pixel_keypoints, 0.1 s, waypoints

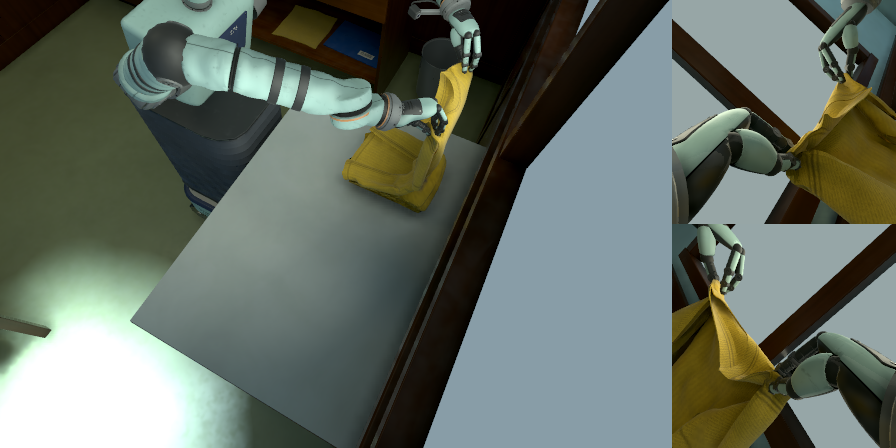R 192 -190 746, 49 32 81, 87 -30 -40, 0, tips 11 33 105, 18 44 106, 4 45 107. L 285 -344 817, 20 85 49, -28 -43 86, 0, tips 13 -32 106, 19 -44 106, 3 -43 107. Base. Camera 912, 1 -42 -91

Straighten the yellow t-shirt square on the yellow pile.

R580310499593365499603358499t508545469i496469480m501482489 L630176499628268503635269496t507455469i494532479m502518488
